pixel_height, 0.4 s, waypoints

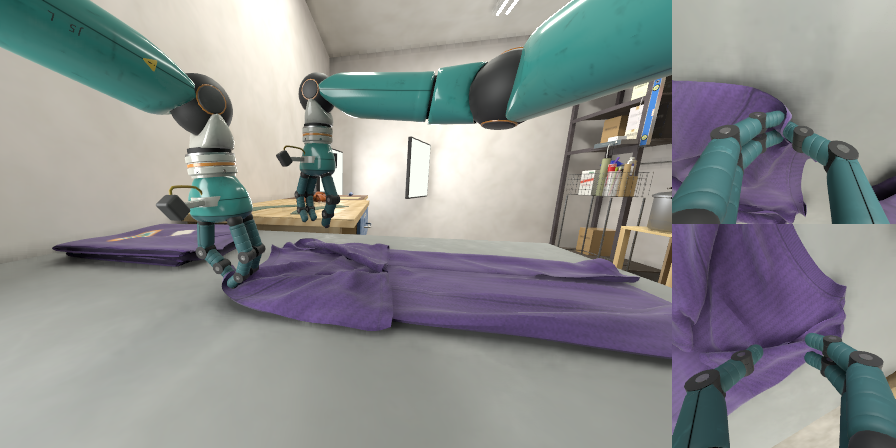R -41 68 474, -3 100 6, -62 -7 78, 46, tips 0 -32 146, 12 31 147, -12 31 147. L -155 136 320, 7 100 5, -96 5 27, 0, tips 0 5 142, 12 -7 144, -12 -7 144. Base. Head -28 10. Camera 167, 0 17 98, 100 0 0

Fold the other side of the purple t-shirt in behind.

R331217102497527499501t500500500i500500500m500500500 L232275031500500500500t500477486i500520490m500520490 B500500500 E501500
